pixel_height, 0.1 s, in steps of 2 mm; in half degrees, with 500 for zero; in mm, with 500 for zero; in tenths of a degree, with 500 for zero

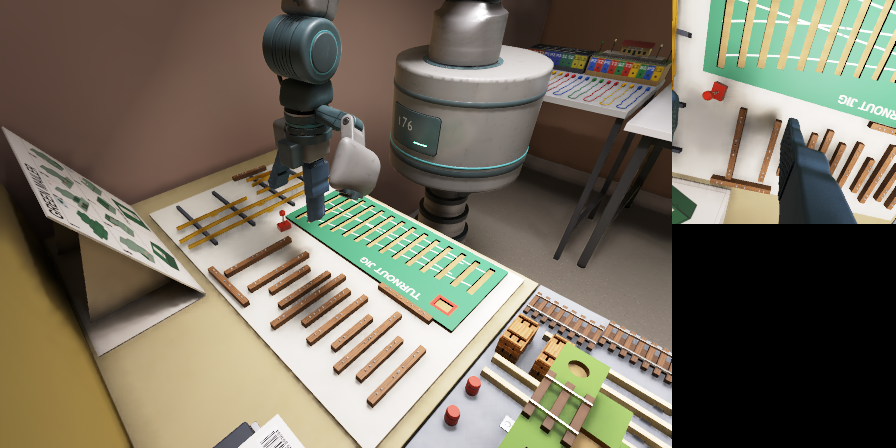R -45 347 497, 0 100 -1, 68 0 -73, 90. Base. Camera 1126, -1 60 80, 100 2 0

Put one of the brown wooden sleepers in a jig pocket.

R314209390500500500500 B511495500
